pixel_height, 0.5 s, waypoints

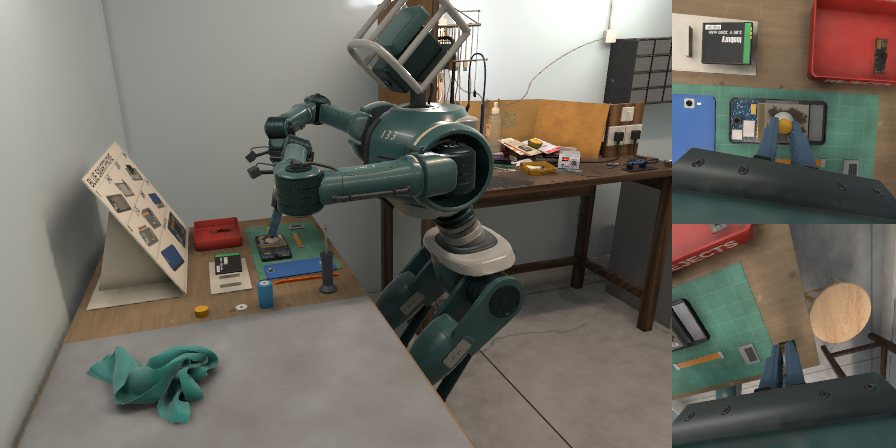R -162 421 1401, 1 100 -1, -19 1 98, 6. L -174 431 1194, -34 94 -3, -9 1 100, 16. Base. Camera 480, -1 33 94, 100 4 0

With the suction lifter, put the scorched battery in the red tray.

R284200059500491500494 L271223063500500500484 B500500500
